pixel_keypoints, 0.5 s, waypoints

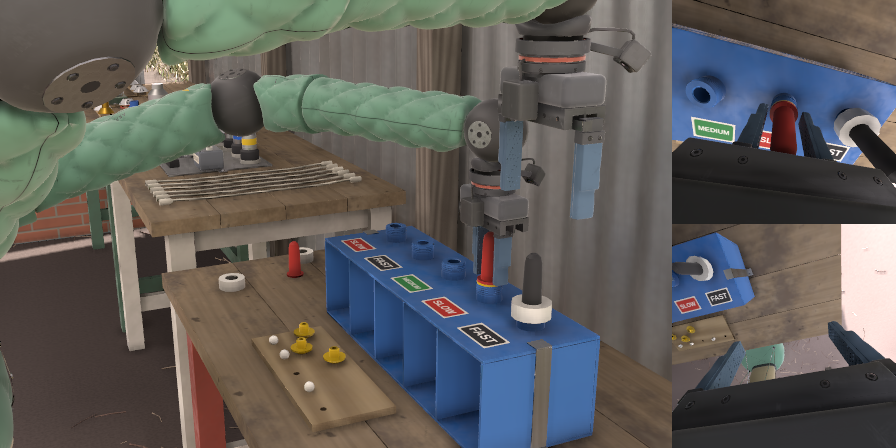R 211 -33 820, 2 96 29, 37 27 -89, 110. L 226 69 1186, 2 96 29, 38 26 -89, 42. Base. Camera 611, -2 -96 -29

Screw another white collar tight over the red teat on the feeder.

R711270500 L655449500664578500641558500 B500500500
